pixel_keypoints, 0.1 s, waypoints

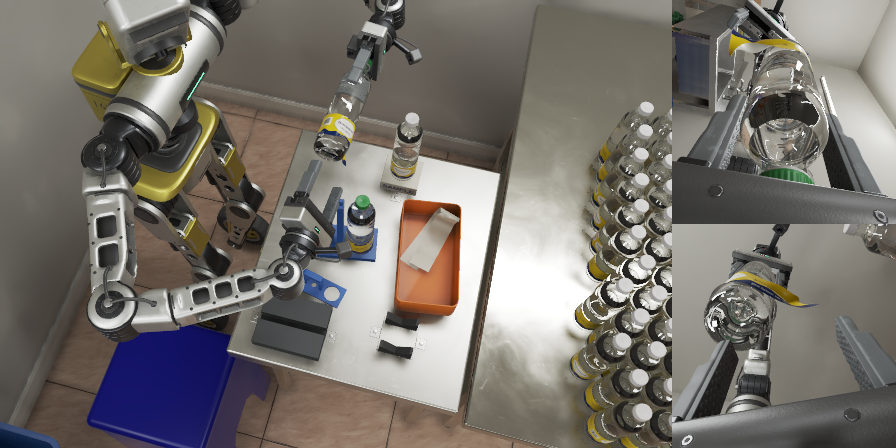R -19 -81 1204, 33 -85 41, 43 52 74, 78. L 34 -261 1245, -37 84 -40, 0 -43 -90, 57. Base. Camera 1393, 0 -43 -90

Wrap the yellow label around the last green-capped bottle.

R466514496472408502504452490 L538229500517279502516312495 B500500500
